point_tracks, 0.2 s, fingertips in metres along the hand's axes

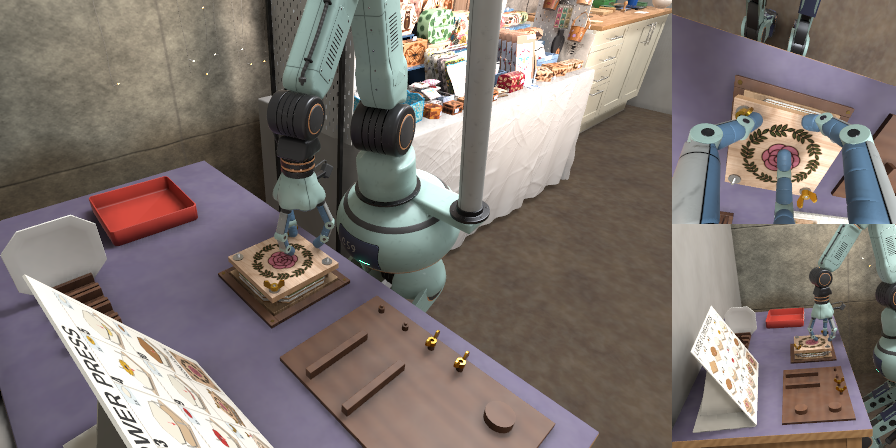R -69 32 857, -2 84 55, 46 49 -74, 50, tips 0 -36 148, 27 16 147, -28 16 146. Base. Camera 560, 1 -84 -54
0: (297.7, 184.9, 0.792)
1: (292.5, 230.1, 0.883)
2: (307.0, 248.9, 0.831)
3 thumb: (0.000, -0.036, 0.148)
4 index: (0.027, 0.016, 0.147)
5 middle: (-0.028, 0.016, 0.146)
base: (0.000, 0.000, 0.000)

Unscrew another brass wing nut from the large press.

0: (298.6, 184.3, 0.789)
1: (294.3, 231.1, 0.877)
2: (306.7, 247.2, 0.832)
3 thumb: (0.000, -0.029, 0.147)
4 index: (0.023, 0.014, 0.147)
5 middle: (-0.024, 0.014, 0.146)
